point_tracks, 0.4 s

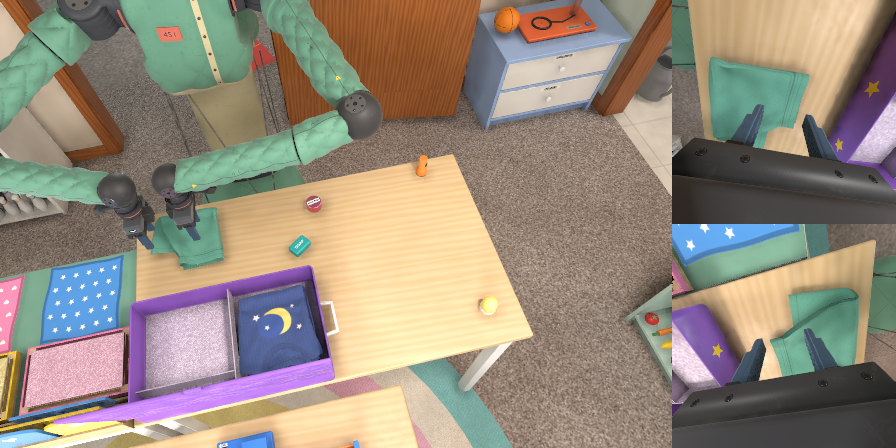R -536 36 1345, 7 58 81, -19 -79 58, 55. L -405 10 1351, 7 57 82, 19 79 -58, 55. Base. Camera 2048, -5 -52 -85
0: (131.1, 210.4, 1.247)
1: (148.1, 246.1, 1.323)
2: (149.2, 225.1, 1.366)
10: (180.6, 201.2, 1.253)
11: (195.0, 237.1, 1.329)
12: (194.4, 216.4, 1.372)
base: (0.000, 0.000, 0.000)

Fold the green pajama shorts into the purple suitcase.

0: (136.7, 193.5, 1.302)
1: (152.6, 229.1, 1.377)
2: (153.6, 209.7, 1.421)
10: (183.9, 184.8, 1.308)
11: (197.4, 220.6, 1.383)
12: (196.9, 201.4, 1.427)
base: (0.000, 0.000, -0.001)
